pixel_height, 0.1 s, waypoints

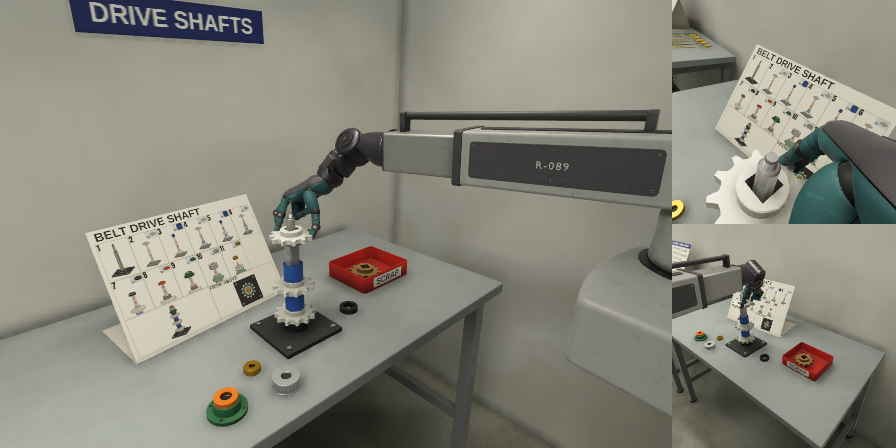R -97 311 850, -15 92 -37, -92 1 40, 71, tips 15 4 122, 24 88 123, 6 93 123, -8 28 65, -17 31 57. Base. Camera 560, 0 33 94, 100 1 0

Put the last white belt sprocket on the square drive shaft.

R293232244500500500486t502525498i499488501m500487499r500500500l501500501 B500500500
